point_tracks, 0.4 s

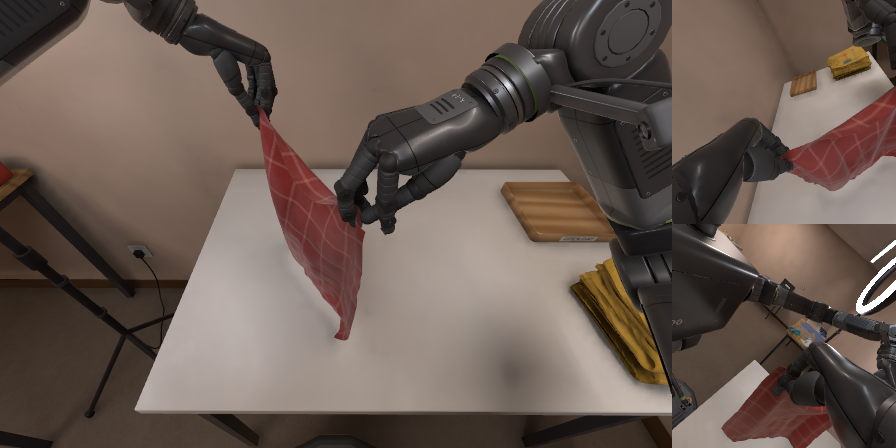R 44 -1 295, -29 72 63, -92 -4 -39, 0, tips 9 59 117, 20 37 120, 4 67 125, -13 52 122, -27 54 109. L -118 -167 442, 12 73 68, -88 39 -26, 0, tips 14 -43 125, 21 -52 126, 4 -48 126, -12 -47 122, -27 -49 109. Base. Head 0 42. Camera 1348, 0 -69 -72
0: (438.6, 110.1, 0.219)
1: (386.0, 222.5, 0.299)
2: (369.3, 221.8, 0.292)
3: (0.009, 0.059, 0.117)
4: (0.020, 0.037, 0.120)
5: (0.004, 0.067, 0.125)
6: (-0.013, 0.052, 0.122)
7: (-0.027, 0.054, 0.109)
10: (229.6, 21.8, 0.361)
11: (252.5, 116.9, 0.440)
12: (264.7, 113.1, 0.445)
13: (0.014, -0.043, 0.125)
14: (0.021, -0.052, 0.126)
15: (0.004, -0.048, 0.126)
16: (-0.012, -0.047, 0.122)
17: (-0.027, -0.049, 0.109)
base: (0.000, 0.000, 0.000)
head: (0.000, 0.732)

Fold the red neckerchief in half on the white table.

0: (374.5, 114.2, 0.204)
1: (343.8, 229.9, 0.287)
2: (324.5, 228.8, 0.282)
3: (0.020, 0.080, 0.103)
4: (0.018, 0.027, 0.114)
5: (0.004, 0.057, 0.121)
10: (244.6, 18.3, 0.366)
11: (262.9, 111.3, 0.450)
12: (275.3, 108.4, 0.453)
13: (0.017, -0.065, 0.116)
14: (0.020, -0.037, 0.120)
15: (0.005, -0.042, 0.123)
head: (-0.003, 0.731)
